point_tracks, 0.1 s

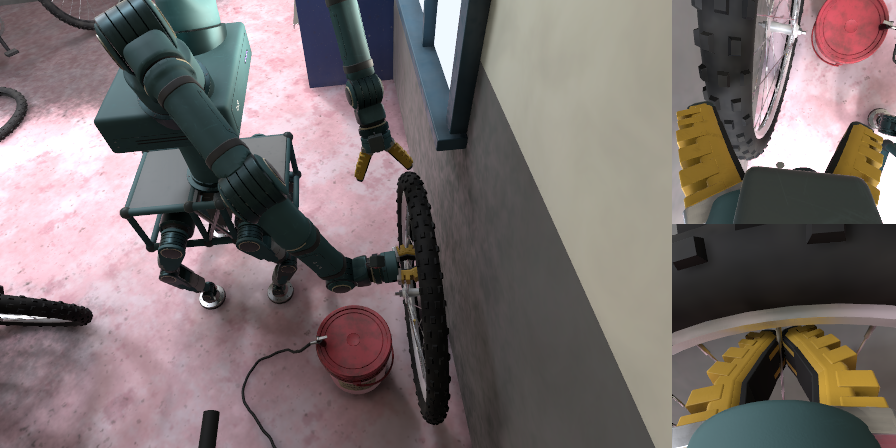R 201 83 962, 98 -17 -14, 9 89 -44, 0. L 116 -123 1034, 27 87 41, -96 23 16, 82. Camera 1388, -9 -62 -78
0: (371.8, 268.5, 0.979)
1: (424.2, 256.2, 0.967)
2: (425.8, 264.6, 0.958)
10: (371.6, 123.4, 0.985)
11: (363.0, 176.8, 1.043)
12: (404.4, 166.4, 1.026)

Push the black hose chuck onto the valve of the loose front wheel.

0: (368.3, 269.4, 0.980)
1: (420.4, 256.7, 0.967)
2: (422.1, 265.1, 0.958)
10: (369.0, 124.0, 0.986)
11: (361.1, 177.3, 1.044)
12: (402.2, 166.7, 1.027)
